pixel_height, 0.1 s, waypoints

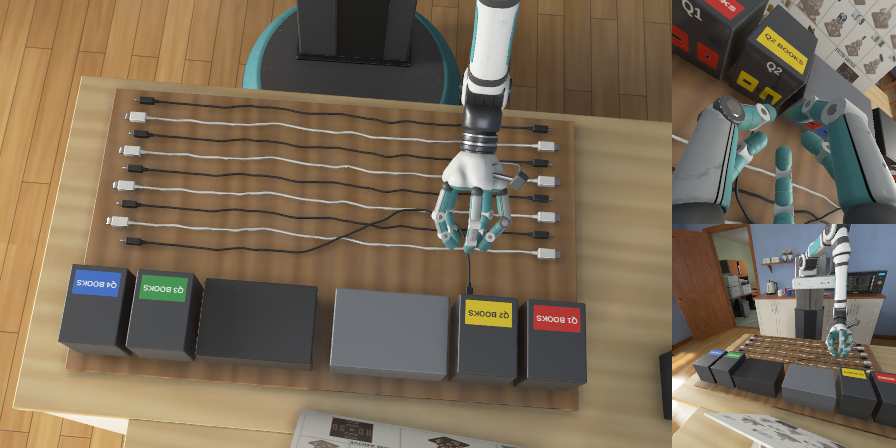R 221 1287 397, -8 50 -86, -93 27 24, 38, tips 0 -27 147, 26 -8 147, 15 22 147, -16 22 146, -25 -8 146. Base. Camera 1412, 0 95 31, 100 0 0

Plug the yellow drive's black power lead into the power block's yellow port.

R396213174507545498501t500501499i500500500m500500500r500500500l500499500 B500500500
